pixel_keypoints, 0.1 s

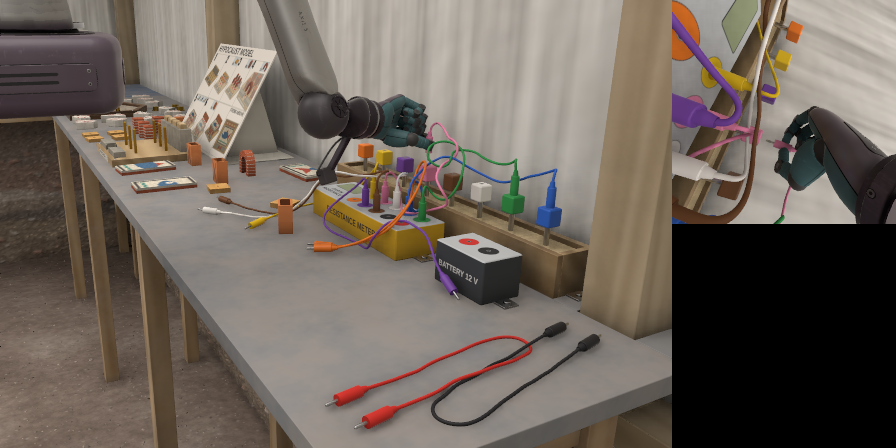R 170 -137 1101, 95 28 15, -3 -39 92, 0, tips 17 36 105, 19 55 107, 6 45 62, -10 42 56, -22 42 51. Base. Camera 352, 1 -95 -31

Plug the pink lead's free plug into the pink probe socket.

R532353503599387502597382502t504522486i504480486m500499501r499499501l500500500 B500500500
